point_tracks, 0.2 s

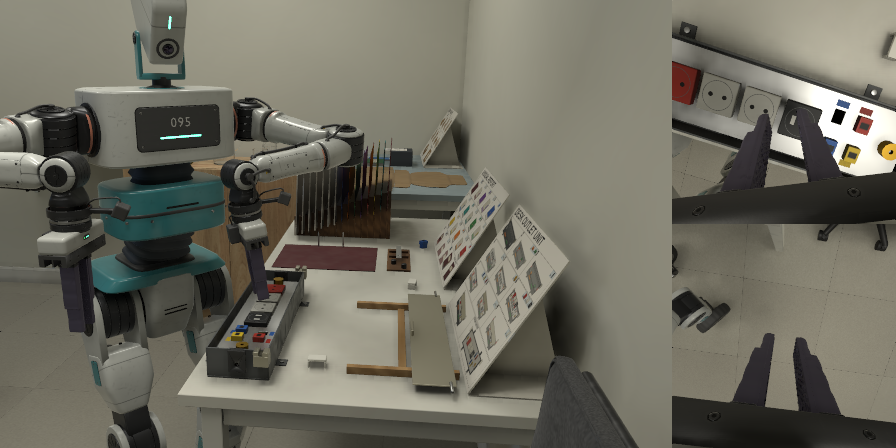R -437 166 1016, -1 97 26, -10 26 -96, 23. L -163 144 1278, 13 94 31, 35 25 -90, 30. Base. Camera 579, 1 -97 -26
0: (73.6, 253.3, 0.984)
1: (87.3, 314.6, 1.036)
2: (74.6, 325.0, 0.995)
10: (250.2, 237.8, 1.241)
11: (262.4, 293.7, 1.256)
12: (257.0, 285.6, 1.301)
base: (0.000, 0.000, 0.000)

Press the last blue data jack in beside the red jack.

0: (73.6, 253.4, 0.984)
1: (87.2, 314.7, 1.036)
2: (74.5, 325.1, 0.995)
10: (252.5, 236.7, 1.251)
11: (266.8, 291.4, 1.269)
12: (259.4, 283.7, 1.312)
